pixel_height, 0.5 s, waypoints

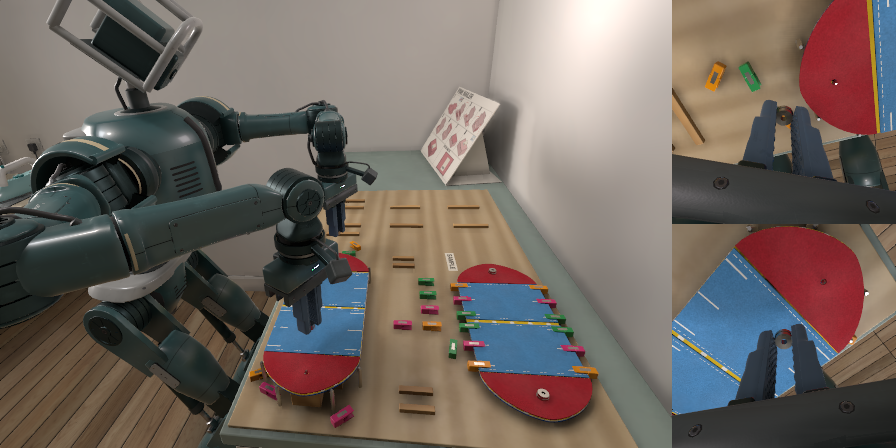R -67 391 446, -1 100 -1, -62 -1 -79, 15. L -24 392 747, 1 100 0, -61 0 -79, 14. Base. Camera 494, -3 45 89, 100 7 0

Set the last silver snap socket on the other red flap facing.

R309319104500498500486 L336228102500500500486 B500447501
